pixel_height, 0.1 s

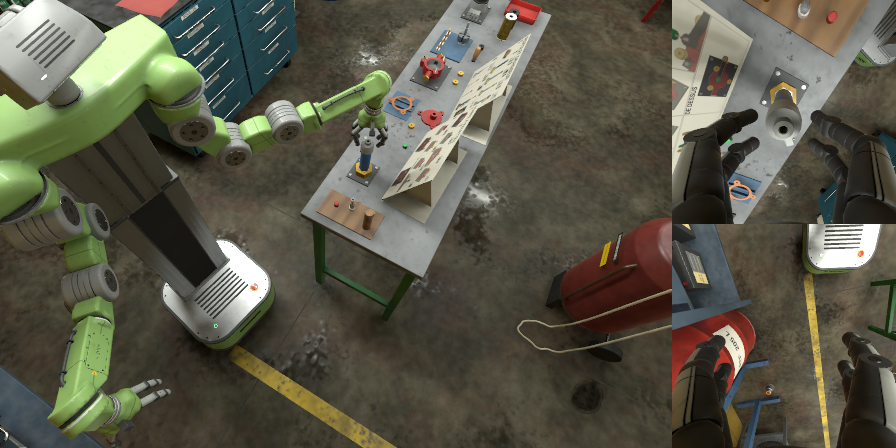R -458 1046 17, 0 100 0, 65 0 76, 126, tips 18 -74 147, 18 74 147, -18 74 147, -18 -74 147. L 149 1058 906, 0 100 0, -100 0 7, 58, tips 19 37 146, 18 -37 146, -18 -37 146, -18 37 147. Base. Camera 1261, 3 88 47, 100 -3 0

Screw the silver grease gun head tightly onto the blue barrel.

R137411215500500500500 L367140198500500500499t500499500i500501500m500502500r500498500 B500500500
